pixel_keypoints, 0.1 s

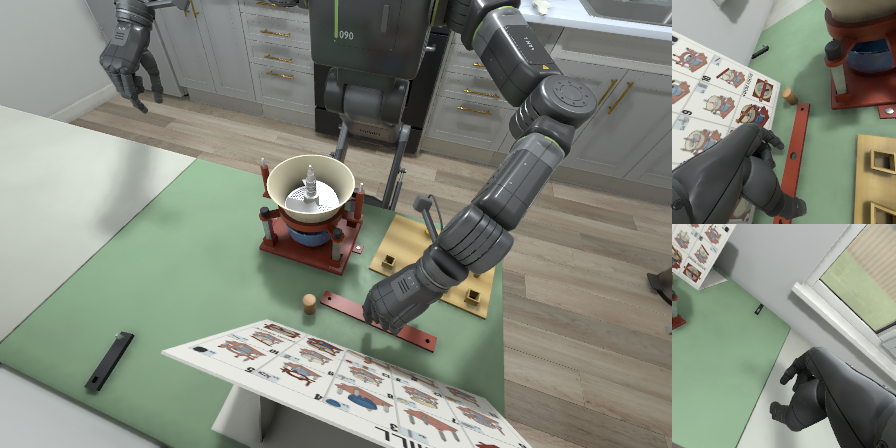R -397 -261 639, -3 65 76, -33 71 -62, 16, tips 15 25 124, 15 69 125, 7 44 74, -10 40 66, -21 39 60. L 102 159 548, 12 61 79, 95 -31 9, 54, tips 15 1 124, 15 -91 126, 7 -43 74, -10 -40 66, -21 -39 60. Base. Camera 562, 3 -65 -76

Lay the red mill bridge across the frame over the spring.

R286224500321310503307324497t500500500i500500500m500500500r500500500l500500500 L556584497565617506537640494t500488489i500506491m500500501r500500500l500500500 B500500500
